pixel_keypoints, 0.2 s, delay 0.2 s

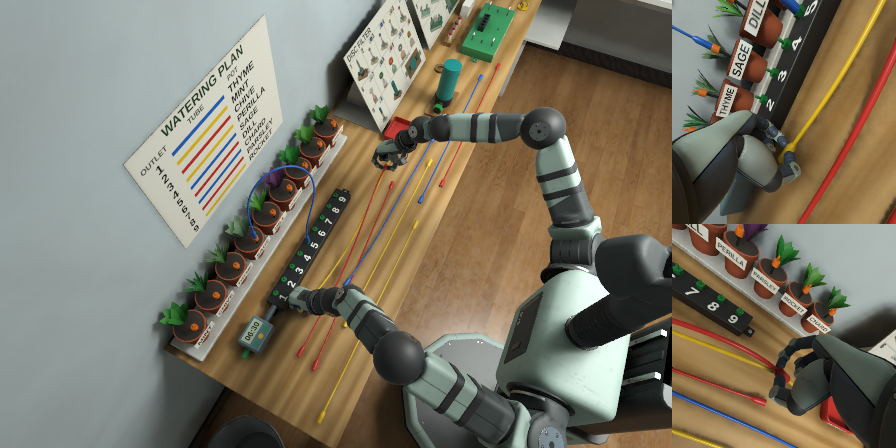R 148 -166 1271, 3 67 74, -77 -46 45, 1, tips 13 29 90, 20 46 92, 6 38 53, -8 35 47. L -95 233 1184, -12 60 79, 80 53 -28, 2, tips 14 -27 90, 15 -47 92, 5 -37 55, -8 -34 49. Base. Camera 1151, -1 -48 -88

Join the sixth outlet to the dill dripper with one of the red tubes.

R550368500550417502546415499t503509496i497491495m500500500r500500500 L468588493467623493463619491t502490496i501509495m500500498r500499498 B500500500
